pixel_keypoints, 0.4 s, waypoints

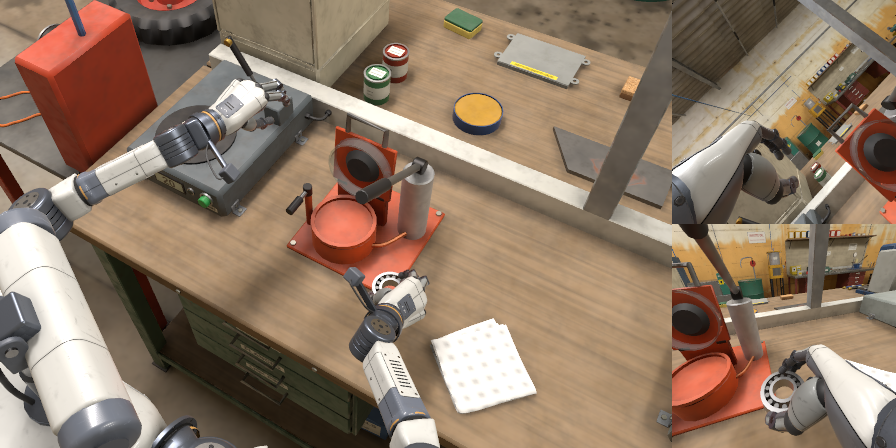R 102 121 1262, -22 -4 97, 89 -41 18, 60, tips 15 9 125, 23 80 125, 5 89 125, -10 43 56, -22 42 51. L -116 -216 1255, 44 -7 89, -56 76 33, 32, tips 15 -24 125, 23 -70 126, 6 -70 125, -10 -40 66, -21 -39 60. Camera 1188, -2 -60 -80

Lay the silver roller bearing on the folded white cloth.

R640684466602668474634651467t501529495i499493499m500478496r500499500l501500501 L402321500430348501446311499t500500500i500500500m500500500r500500500l499500499
